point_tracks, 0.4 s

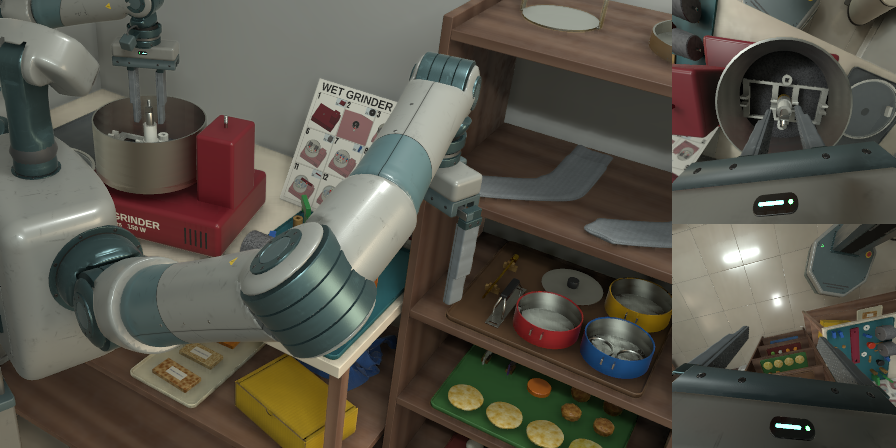R 109 57 1100, -7 84 53, -60 -46 66, 128. L -401 -232 1767, -7 84 54, -100 -8 0, 40. Base. Camera 1012, 7 -84 -53
0: (428.2, 187.7, 1.036)
1: (454.6, 294.2, 1.051)
2: (381.4, 239.2, 1.148)
10: (145.4, 62.4, 1.703)
11: (134.6, 114.1, 1.767)
12: (162.4, 116.3, 1.767)
base: (0.000, 0.000, 0.000)

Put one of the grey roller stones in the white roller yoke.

0: (428.4, 187.9, 1.036)
1: (454.7, 294.4, 1.051)
2: (381.5, 239.2, 1.148)
10: (151.3, 49.9, 1.618)
11: (140.2, 104.3, 1.684)
12: (168.8, 107.5, 1.680)
